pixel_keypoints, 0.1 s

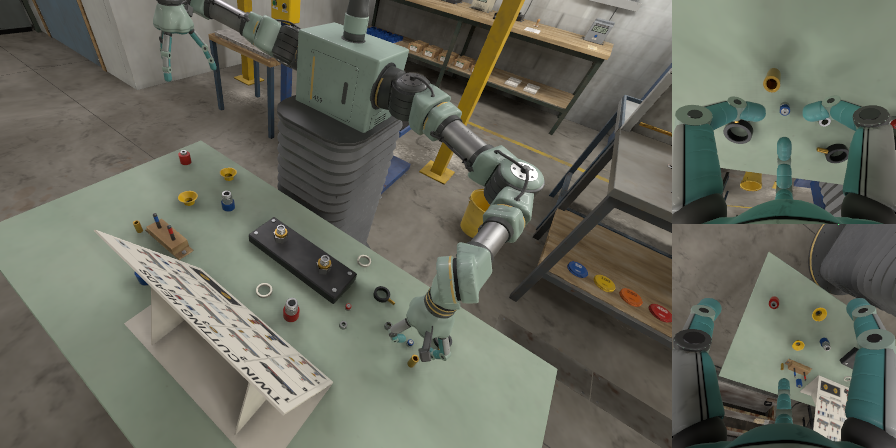R -435 -448 886, -14 69 71, 79 51 -34, 142, tips 0 -82 147, 71 41 147, -71 41 147. L 175 257 702, -14 69 71, -98 1 -20, 45, tips 0 31 132, 27 -15 132, -26 -15 132. Base. Camera 685, 13 -69 -71

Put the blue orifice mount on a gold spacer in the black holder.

R337189500 L595631503562672500591668503t500501500i500500500m500500500
